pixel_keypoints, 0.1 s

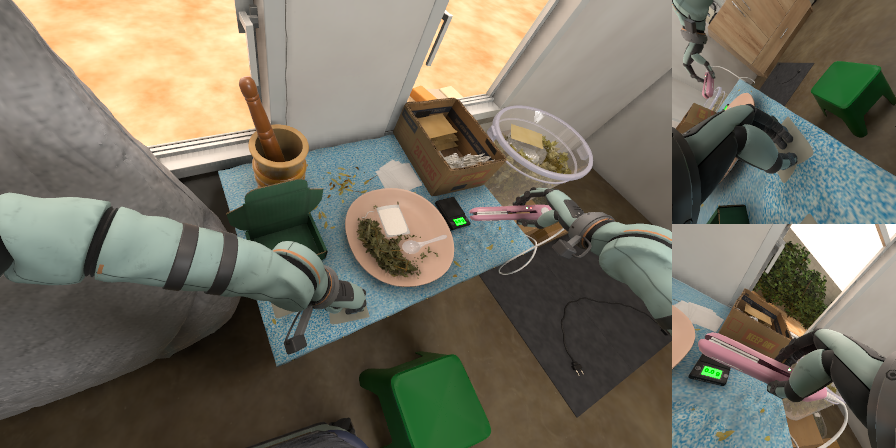R 390 -26 583, -30 14 94, 12 -98 18, 24, tips 10 20 104, 20 55 105, 4 58 105. L 10 161 522, -15 51 85, -97 7 -22, 13, tips 8 -27 104, 17 -53 104, 4 -52 104. Base. Head -17 30. Camera 535, 15 -50 -85

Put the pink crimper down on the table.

R746445539683481528684463528t504529490i498488496m500486495 L517601507495634502514626510t505501501i500499500m500500500 B500500500
